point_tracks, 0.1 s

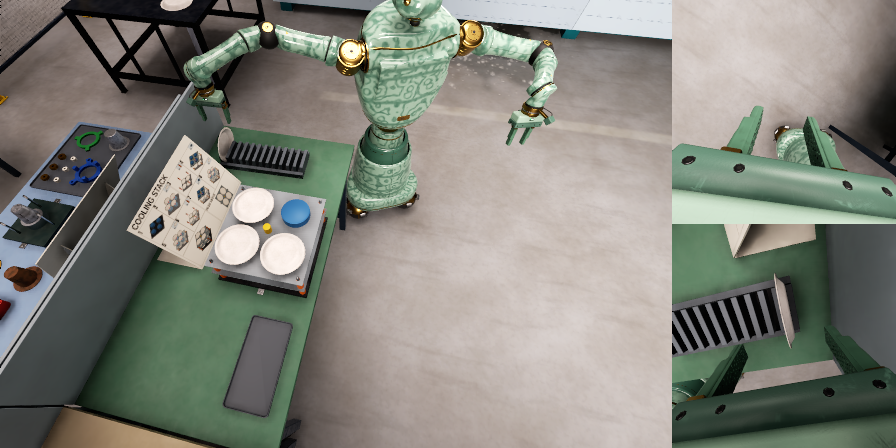R -492 -433 1304, 1 56 83, -98 -14 11, 95. L 723 -332 1273, -3 70 72, -98 10 -14, 50. Base. Camera 1127, -2 -49 -87
0: (205.4, 91.3, 1.205)
1: (228.9, 119.2, 1.298)
2: (202.5, 116.3, 1.310)
10: (528.7, 112.1, 1.187)
11: (506.8, 141.0, 1.268)
12: (522.6, 139.9, 1.278)
base: (0.000, 0.000, 0.000)

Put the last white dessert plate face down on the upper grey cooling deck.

0: (205.8, 93.0, 1.210)
1: (224.5, 120.1, 1.305)
2: (207.4, 118.3, 1.313)
10: (528.7, 112.2, 1.187)
11: (506.8, 141.1, 1.268)
12: (522.6, 139.9, 1.278)
